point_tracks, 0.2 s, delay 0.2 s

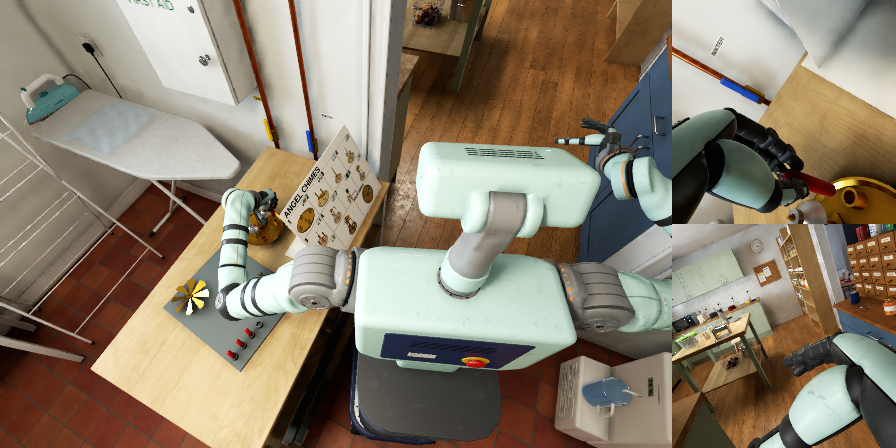R 570 -222 787, -49 -42 76, 82 -52 24, 81, tips 13 -10 103, 18 89 104, 3 90 105. L -226 -57 1136, -1 43 90, -47 79 -38, 7, tips 13 -30 105, 20 -49 106, 5 -50 105. Base. Camera 1871, -6 -55 -83
0: (631.5, 142.5, 0.695)
1: (558.7, 140.2, 0.774)
2: (585.8, 121.3, 0.799)
3: (0.013, -0.010, 0.103)
4: (0.018, 0.089, 0.104)
5: (0.003, 0.090, 0.105)
10: (263.4, 188.2, 1.028)
11: (267.7, 209.4, 1.131)
12: (271.9, 203.5, 1.141)
13: (0.013, -0.030, 0.105)
14: (0.020, -0.049, 0.106)
15: (0.005, -0.050, 0.105)
base: (0.000, 0.000, 0.000)

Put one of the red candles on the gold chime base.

10: (264.7, 192.7, 1.042)
11: (269.4, 212.5, 1.147)
12: (272.5, 208.1, 1.154)
13: (0.013, -0.034, 0.104)
14: (0.020, -0.048, 0.105)
15: (0.005, -0.049, 0.104)
